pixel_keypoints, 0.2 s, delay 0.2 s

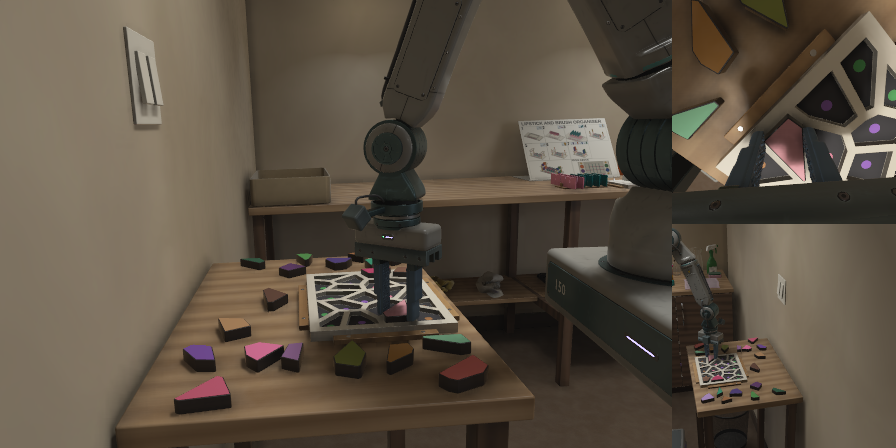R 87 117 705, 4 98 20, -80 -9 59, 36. Base. Camera 288, -3 -98 -20

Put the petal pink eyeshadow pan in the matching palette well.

R559498500583631494540617506 B500500500
